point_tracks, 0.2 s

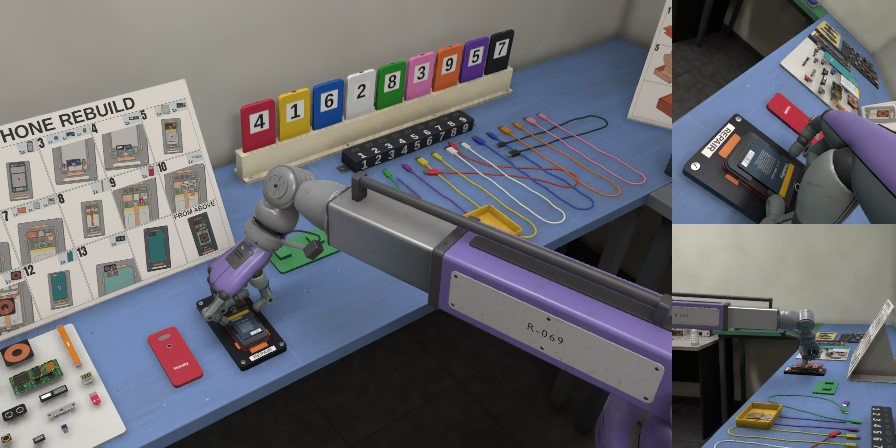R -152 150 1117, 0 78 62, -83 35 -44, 22, tips 16 18 106, 16 78 105, 7 33 77, -8 28 70, -17 31 60. Base. Camera 851, 3 -77 -63
0: (233.6, 260.7, 1.042)
1: (251.7, 311.4, 1.127)
2: (228.2, 322.1, 1.108)
3: (0.016, 0.018, 0.106)
4: (0.016, 0.078, 0.105)
5: (0.007, 0.033, 0.077)
6: (-0.008, 0.028, 0.070)
7: (-0.017, 0.031, 0.060)
base: (0.000, 0.000, 0.000)

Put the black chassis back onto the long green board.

0: (233.6, 260.8, 1.042)
1: (252.3, 311.2, 1.127)
2: (227.7, 322.4, 1.107)
5: (0.007, 0.036, 0.085)
6: (-0.008, 0.030, 0.075)
7: (-0.018, 0.031, 0.065)
